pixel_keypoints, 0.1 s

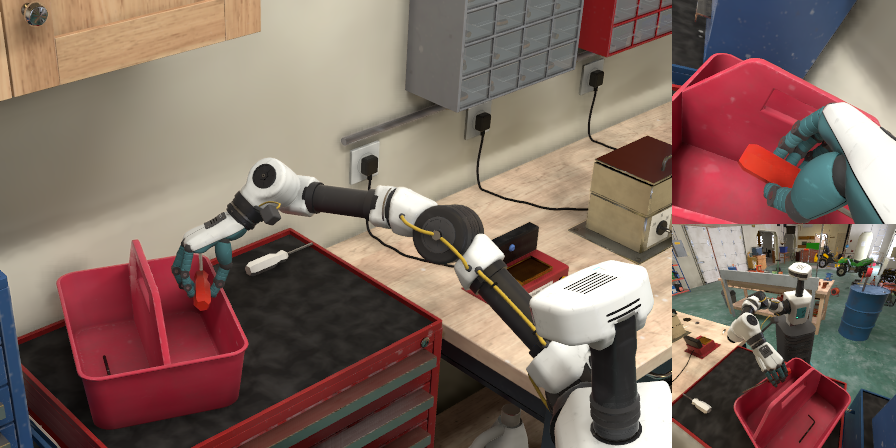R -232 112 1920, -14 95 29, -96 -7 -26, 21, tips 15 27 124, 21 63 125, 4 63 125, -13 62 121, -28 82 109. Camera 1205, 2 -87 -49

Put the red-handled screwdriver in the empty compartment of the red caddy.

R373497500373596500358595502t500520494i499486495m500494497r500497499
